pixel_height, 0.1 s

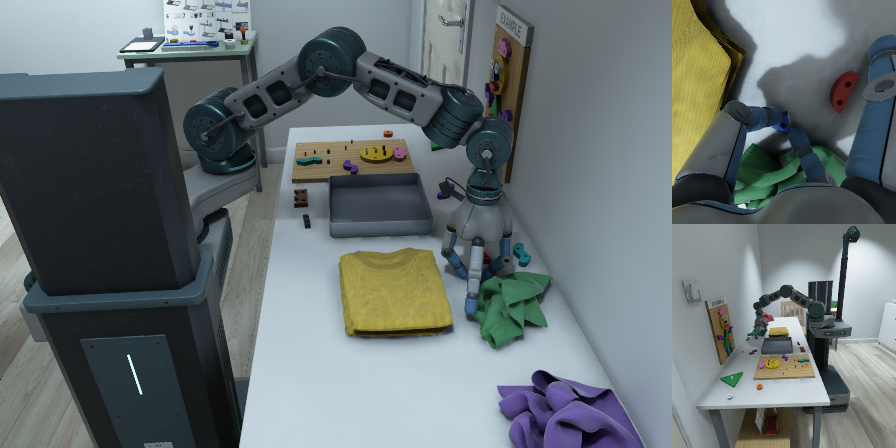R 237 626 806, 0 100 0, 97 0 -25, 17, tips 0 -16 158, 113 0 146, 0 20 158, -113 0 146. Base. Camera 644, -2 54 84, 100 3 0

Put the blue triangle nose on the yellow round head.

R473270020500500500485t500505498i497500502m500493497r503500502 B500500500
